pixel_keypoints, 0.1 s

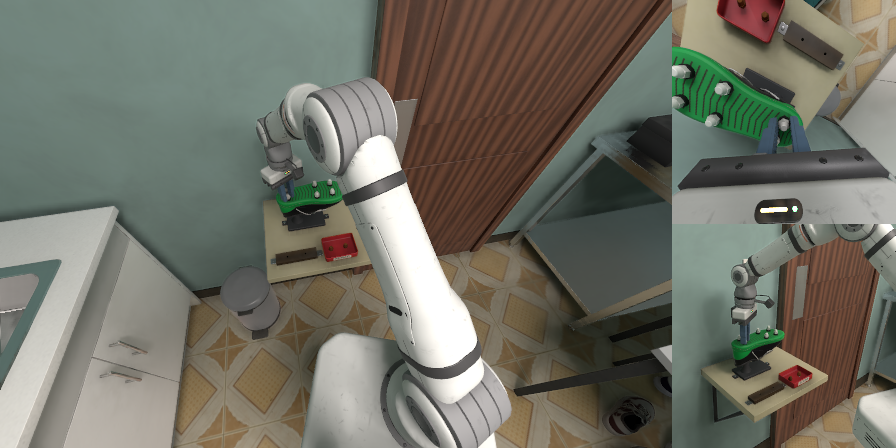R -151 -89 818, 0 62 79, -71 55 -43, 17. Camera 749, 0 -61 -79

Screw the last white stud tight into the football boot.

R445410500457450502444461498
